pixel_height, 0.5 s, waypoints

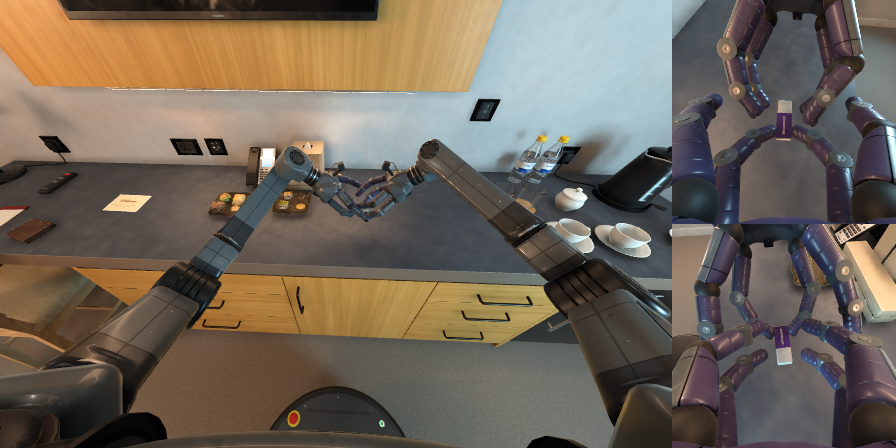R 96 515 602, -76 64 7, 10 0 100, 46, tips 22 -33 176, 22 32 176, -22 32 176, -22 -32 176. L 74 518 601, 78 63 3, 4 0 -100, 151, tips 22 88 176, 22 -88 176, -22 -18 174, -22 18 174. Camera 632, 0 72 70, 100 0 0

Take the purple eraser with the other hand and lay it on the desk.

R366201122500500500504t500499500i500502500m500502500r500498500 L356204113500499500500t500500500m500509497r500491497
